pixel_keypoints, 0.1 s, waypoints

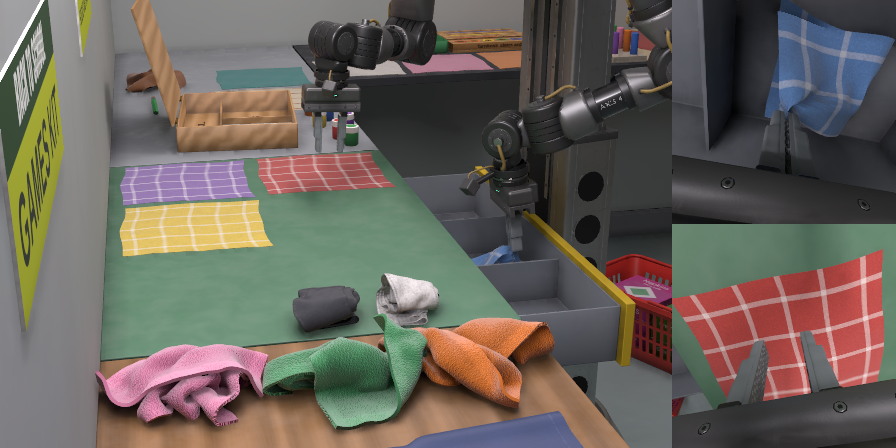R -13 -157 2065, -4 94 33, -98 3 -18, 33. L 327 35 1890, 13 93 36, -18 -33 93, 2. Base. Camera 1437, -1 -94 -34

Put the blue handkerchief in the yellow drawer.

R495293500505381500479382500 L672435500675525499678530502 B500500500
